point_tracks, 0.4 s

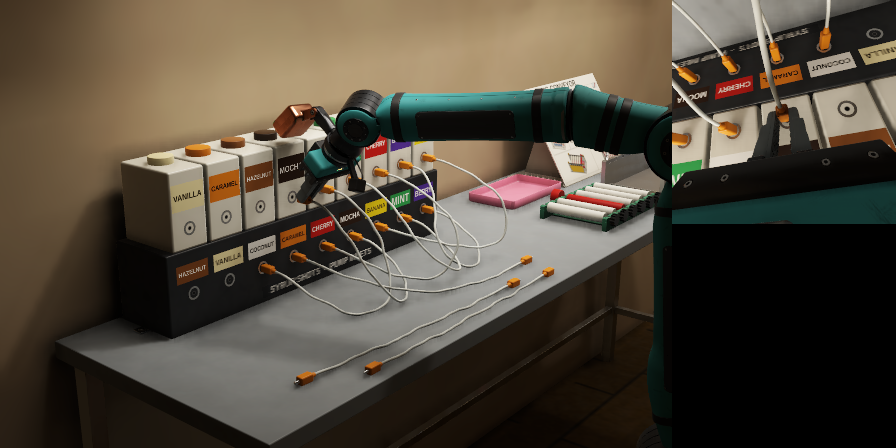R -58 -59 1828, -48 59 65, -67 24 -71, 14. Camera 700, -2 -95 -30
0: (334.8, 154.0, 1.750)
1: (311.6, 191.4, 1.840)
2: (299.7, 195.1, 1.816)

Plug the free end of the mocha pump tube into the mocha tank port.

0: (325.4, 152.8, 1.765)
1: (300.5, 190.7, 1.850)
2: (293.5, 192.8, 1.836)
